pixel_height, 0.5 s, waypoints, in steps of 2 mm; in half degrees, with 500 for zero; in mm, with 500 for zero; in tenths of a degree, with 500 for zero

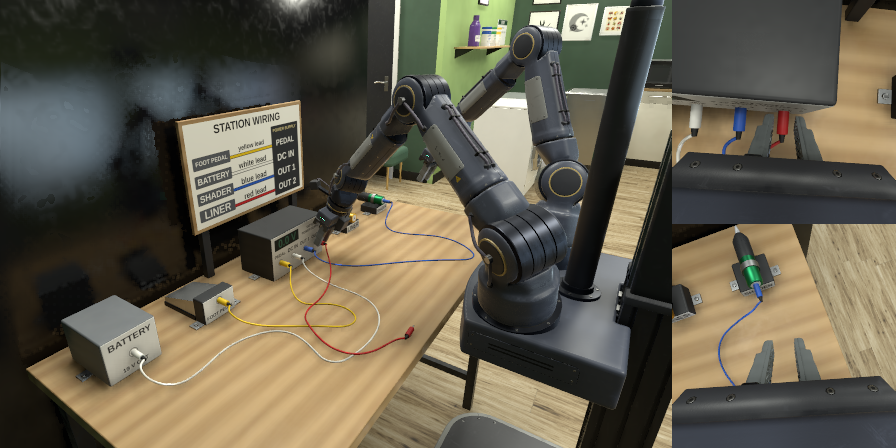R 295 424 1390, -31 88 36, 76 0 65, 24. L -47 522 1109, -38 89 26, 56 0 83, 24. Base. Camera 1398, 0 39 92, 100 1 0

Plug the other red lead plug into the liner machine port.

R423176487500500500500 L331232458500516500500
